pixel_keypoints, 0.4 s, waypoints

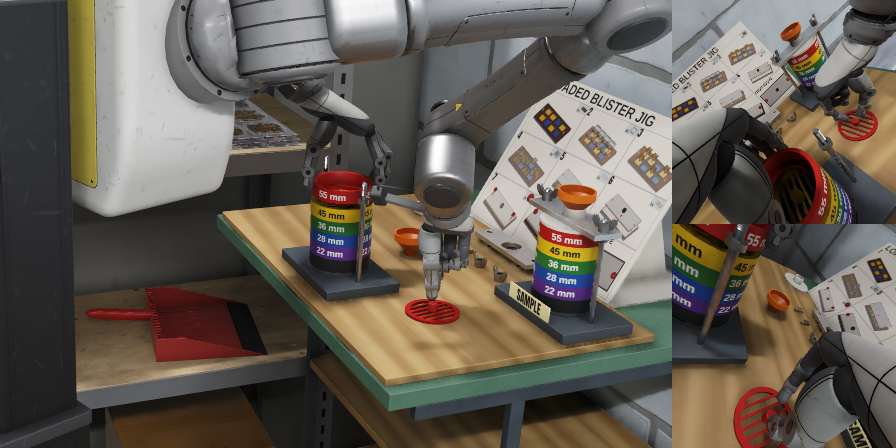R 141 90 1610, -6 94 34, 28 -32 91, 6, tips 16 35 133, 17 67 134, 7 47 79, -11 43 70. L 12 -62 1676, -6 94 35, -99 0 -17, 87, tips 10 1 134, 25 -101 136, 7 -104 135, -11 -100 131. Base. Camera 685, 6 -94 -34

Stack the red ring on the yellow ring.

R603495504594617502597604505t499496501i499504501m500500502r500500501 L511330502477446503536446501t498474500i499515501m500507500r500505500 B500500500
